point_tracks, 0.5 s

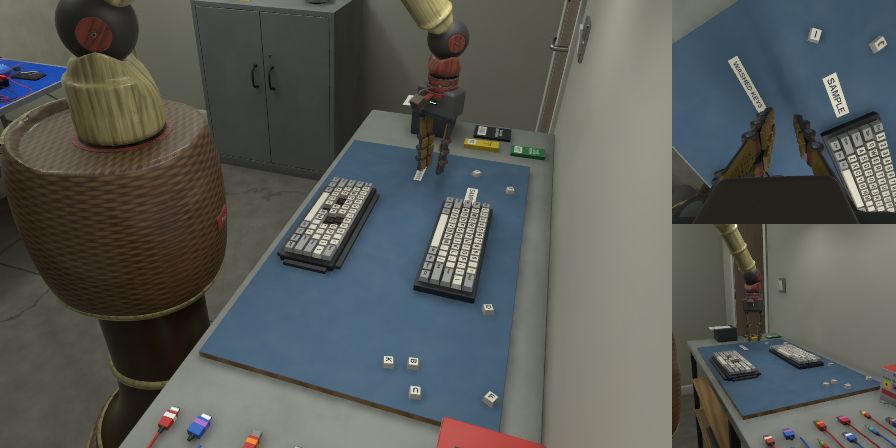R 220 -140 1222, -1 82 57, 73 39 -56, 28. Base. Camera 657, 0 -82 -57
0: (437.9, 111.8, 1.154)
1: (423.1, 158.0, 1.235)
2: (440.6, 164.9, 1.209)
base: (0.000, 0.000, 0.000)

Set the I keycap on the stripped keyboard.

0: (482.6, 108.8, 1.201)
1: (467.5, 152.8, 1.285)
2: (482.1, 160.8, 1.252)
